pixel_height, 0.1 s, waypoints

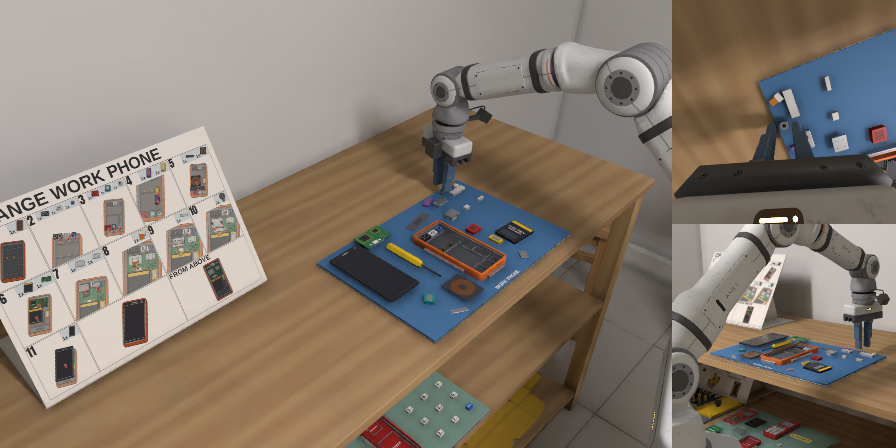R 232 740 1207, 0 100 0, 49 0 -87, 22. Camera 775, 0 58 82, 100 0 0

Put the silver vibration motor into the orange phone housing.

R441185028500500500500
